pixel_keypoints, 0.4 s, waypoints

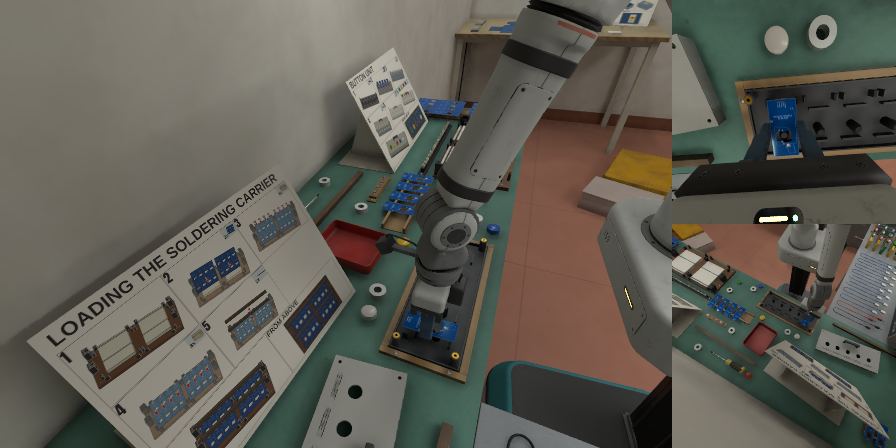R 162 169 628, 6 79 61, 43 -57 70, 38. Base. Camera 1370, -6 -79 -61

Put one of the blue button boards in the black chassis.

R600574504589663507596629500 B500500500
